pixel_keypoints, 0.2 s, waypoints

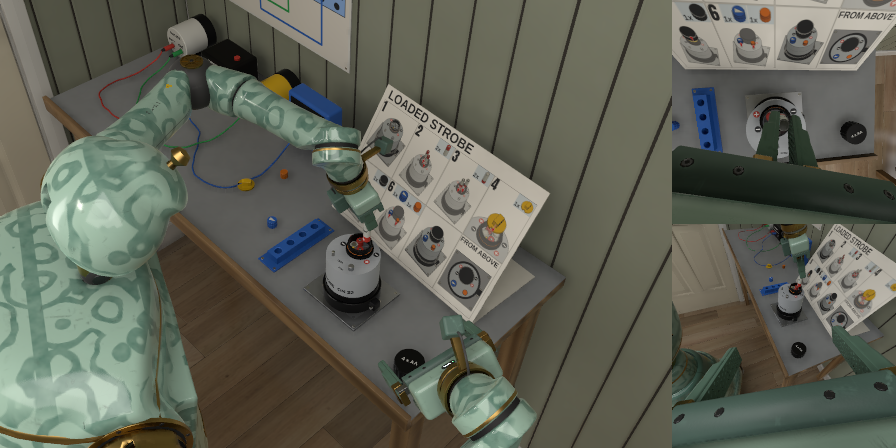R 120 169 1032, -27 -22 94, 86 -49 13, 110. L 59 -8 1378, 28 55 79, 46 65 -61, 12. Base. Camera 1186, 1 -69 -72

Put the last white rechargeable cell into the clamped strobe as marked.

R623737500 L514439504534504506528490503 B500500501
